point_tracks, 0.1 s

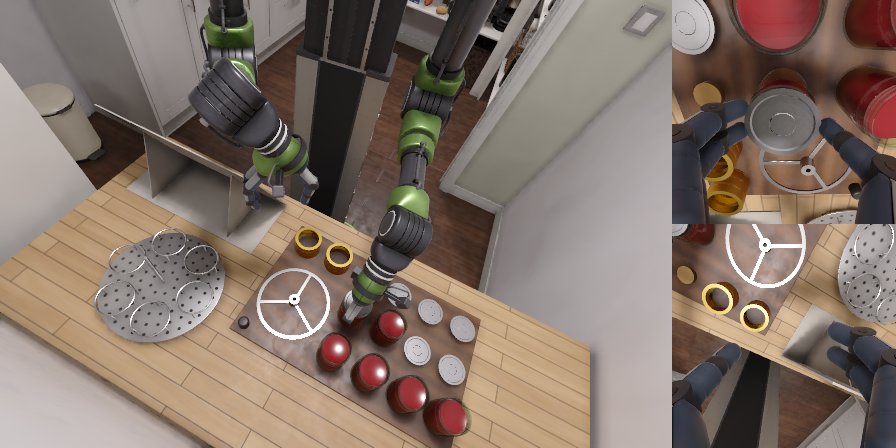R -109 -50 623, -15 54 83, -98 3 -20, 76, tips 0 -47 146, 12 46 147, -12 46 147. L 52 179 720, -14 53 83, -56 65 -51, 61, tips 0 39 146, 12 -39 147, -12 -39 147. Base. Camera 800, 15 -54 -83
0: (279.9, 153.7, 0.523)
1: (304.0, 197.3, 0.632)
2: (254.1, 198.1, 0.613)
3: (0.000, -0.047, 0.146)
4: (0.012, 0.046, 0.147)
5: (-0.012, 0.046, 0.147)
10: (370.3, 281.9, 0.620)
11: (348.3, 316.3, 0.699)
12: (367.0, 288.3, 0.741)
13: (0.000, 0.039, 0.146)
14: (0.012, -0.039, 0.147)
15: (-0.012, -0.039, 0.147)
base: (0.000, 0.000, 0.000)

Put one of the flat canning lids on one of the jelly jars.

0: (279.9, 153.6, 0.523)
1: (304.0, 197.2, 0.633)
2: (254.1, 197.9, 0.613)
3: (0.000, -0.048, 0.146)
10: (370.1, 281.8, 0.621)
11: (350.0, 313.6, 0.704)
12: (365.3, 290.7, 0.738)
13: (0.000, 0.037, 0.145)
14: (0.012, -0.037, 0.147)
15: (-0.012, -0.037, 0.147)
